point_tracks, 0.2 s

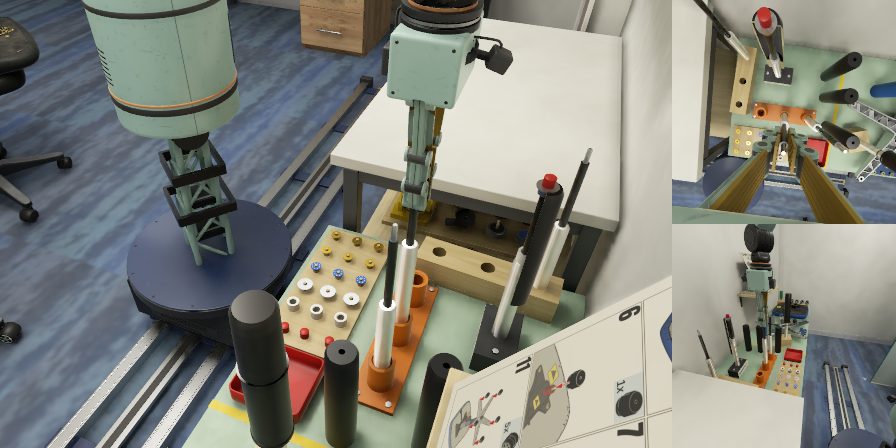R 117 -49 743, 0 76 66, -39 60 -70, 12. Base. Camera 799, 0 -76 -65
0: (426.4, 113.8, 0.664)
1: (419.7, 182.7, 0.754)
2: (413.5, 195.2, 0.732)
base: (0.000, 0.000, 0.000)

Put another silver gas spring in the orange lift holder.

0: (423.6, 128.0, 0.678)
1: (416.3, 196.3, 0.764)
2: (412.4, 204.3, 0.750)
